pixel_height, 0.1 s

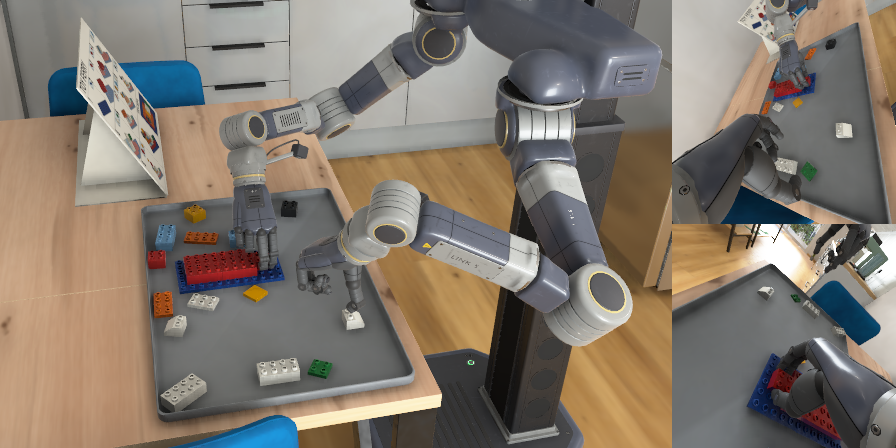R -115 878 1250, 0 100 -1, 24 -1 -97, 25, tips 15 27 123, 24 67 125, 7 67 124, -10 43 56, -22 42 51. L 10 765 984, 0 100 0, 76 0 -65, 43, tips 18 -10 119, 16 -89 122, 5 -48 98, -10 -41 66, -21 -39 59. Base. Camera 907, 1 54 84, 100 -2 0

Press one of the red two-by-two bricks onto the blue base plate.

R264260017501500499485t504534486i498483494m499485494r500500500l500500500 L330297141500500500553t499522504i507484502m501447528r500500499l500500500
